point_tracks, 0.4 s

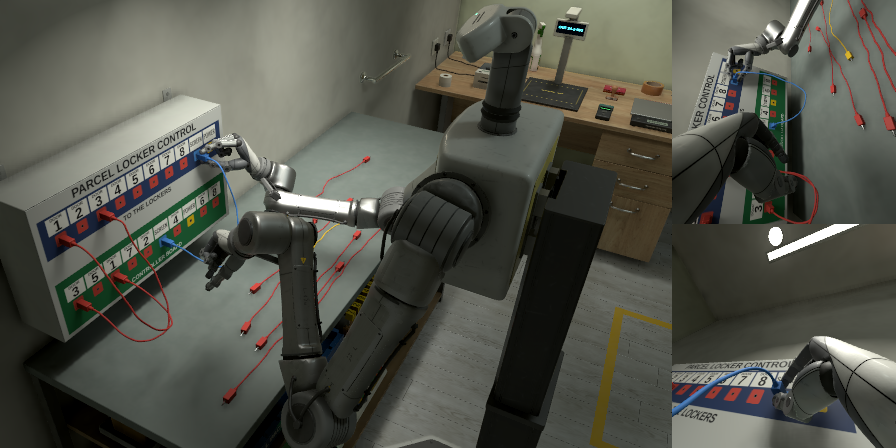R -327 -169 1479, -92 17 -36, 6 -84 -54, 0, tips 17 40 133, 17 64 135, 7 49 68, -11 46 60. L -259 114 1229, -58 74 35, 21 55 -81, 10, tips 16 -32 134, 16 -70 135, 7 -47 80, -11 -44 71. Base. Camera 1028, 3 -83 -56
0: (250.8, 149.6, 1.523)
1: (204.6, 159.1, 1.485)
2: (204.0, 151.8, 1.474)
3: (0.017, 0.040, 0.133)
4: (0.017, 0.064, 0.135)
5: (0.007, 0.049, 0.068)
6: (-0.011, 0.046, 0.060)
10: (240.3, 235.4, 1.187)
11: (210.3, 282.2, 1.217)
12: (209.7, 273.2, 1.241)
13: (0.016, -0.032, 0.134)
14: (0.016, -0.070, 0.135)
15: (0.007, -0.047, 0.080)
16: (-0.011, -0.044, 0.071)
base: (0.000, 0.000, 0.000)

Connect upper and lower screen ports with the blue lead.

0: (246.1, 149.7, 1.526)
1: (199.8, 159.3, 1.489)
2: (199.2, 152.1, 1.478)
3: (0.022, 0.078, 0.113)
4: (0.025, 0.027, 0.114)
10: (239.6, 235.4, 1.188)
11: (209.9, 282.2, 1.218)
12: (209.3, 273.2, 1.242)
13: (0.015, -0.033, 0.134)
14: (0.016, -0.069, 0.135)
16: (-0.011, -0.043, 0.071)
